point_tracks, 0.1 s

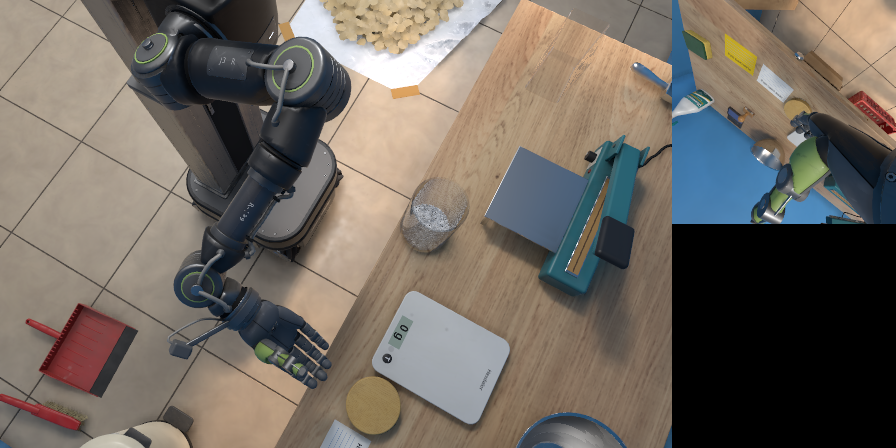R -35 222 720, 79 51 -35, 15 39 91, 83, tips 16 -17 107, 25 115 100, 7 117 105, -12 117 100, -32 110 81. Camera 981, 1 -27 -96
0: (250.1, 328.4, 0.762)
1: (303.1, 372.5, 0.673)
2: (317.3, 380.2, 0.767)
3: (0.016, -0.017, 0.107)
4: (0.025, 0.115, 0.100)
5: (0.007, 0.117, 0.105)
6: (-0.012, 0.117, 0.100)
7: (-0.032, 0.110, 0.081)

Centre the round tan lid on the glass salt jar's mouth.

0: (273.0, 327.1, 0.786)
1: (306.7, 381.3, 0.682)
2: (330.1, 389.4, 0.772)
3: (0.016, -0.018, 0.107)
4: (0.025, 0.115, 0.101)
7: (-0.033, 0.110, 0.080)
